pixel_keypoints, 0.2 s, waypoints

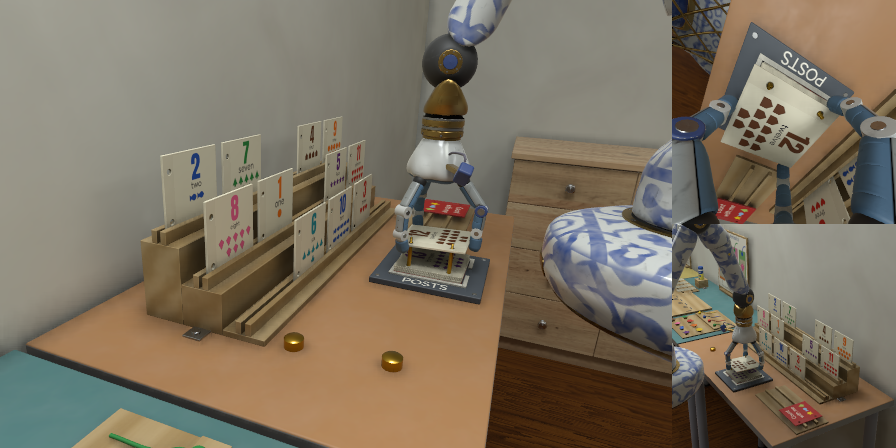R 145 18 732, -4 95 31, -93 -15 33, 112, tips 0 -65 147, 54 30 147, -58 32 147. Base. Camera 301, 5 -95 -31

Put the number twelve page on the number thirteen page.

R600412505631535508555518501t500502500i490498500m508497501 B500500500
